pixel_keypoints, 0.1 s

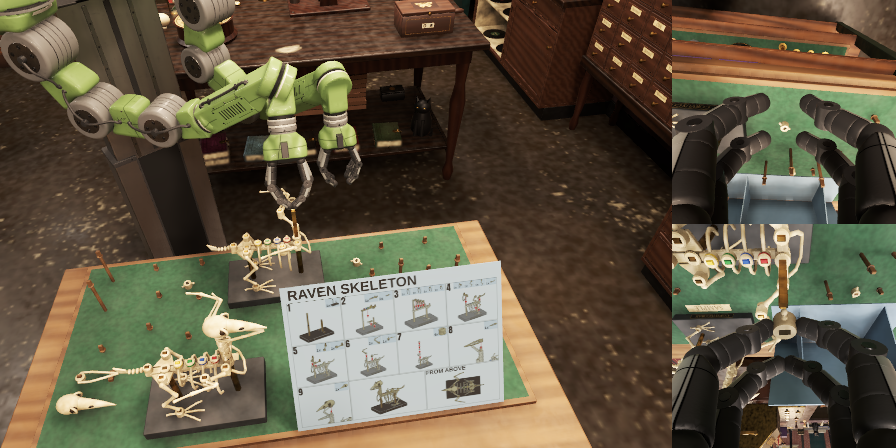R -97 -50 1070, 9 95 30, 99 -12 7, 14, tips 18 -14 147, 18 16 146, -18 6 145, -18 -6 145. L 12 -122 1292, 8 85 52, 98 -16 11, 24, tips 18 20 147, 18 -20 146, -18 -19 146, -18 19 146. Base. Camera 979, -4 -73 -69

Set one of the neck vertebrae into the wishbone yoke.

R448386504450468504460467503t500510496i501486494m500489495r500510495 L500365500513428500493431500i500500500m500500500r500500500 B500500500
